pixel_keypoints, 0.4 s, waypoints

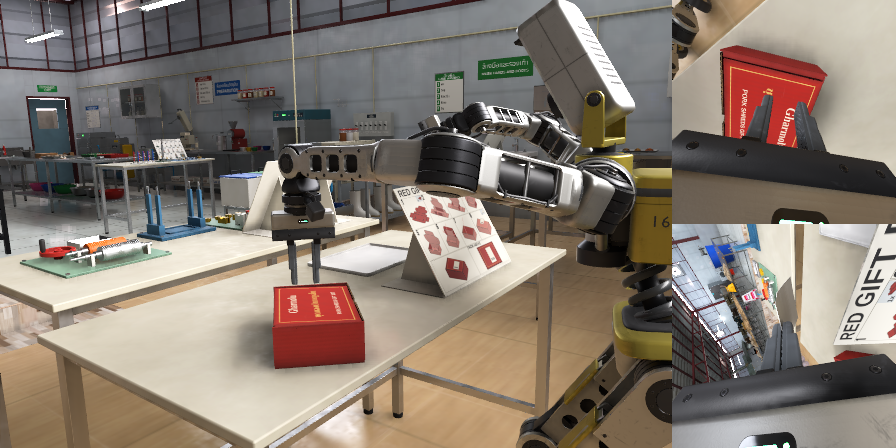R 179 -181 1451, -84 41 36, 44 90 0, 0. L -56 96 1002, 4 98 18, -99 5 -9, 28. Base. Camera 432, -3 -98 -18

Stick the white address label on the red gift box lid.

R584382423538410415542422416 L465480500455578500482575500 B500500500
